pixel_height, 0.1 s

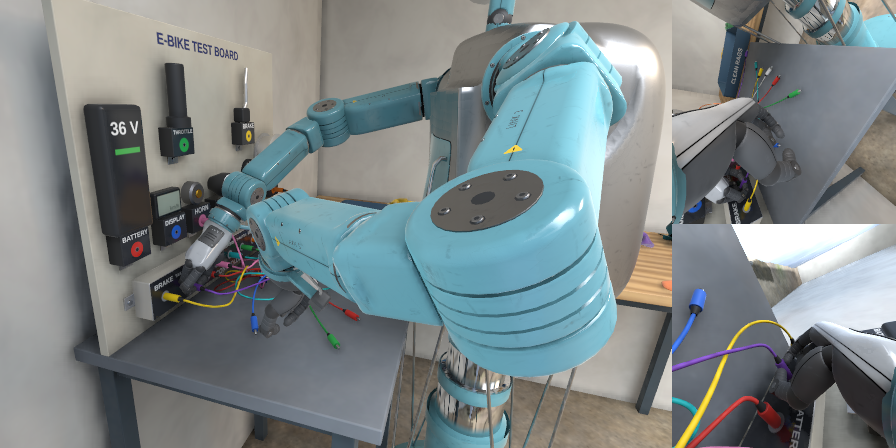R -268 365 685, -39 91 9, -24 0 -97, 2, tips 18 34 106, 19 57 107, 6 45 63. L -77 338 517, -41 91 3, -44 -17 -88, 11, tips 18 -28 107, 17 -66 108, 6 -43 74. Base. Camera 429, 1 30 95, 100 -4 0

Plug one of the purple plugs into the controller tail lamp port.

R190287069500500500498t501513494i503487490m500500500 L276329091500500500501t500500500i500500499m500500499 B500500500
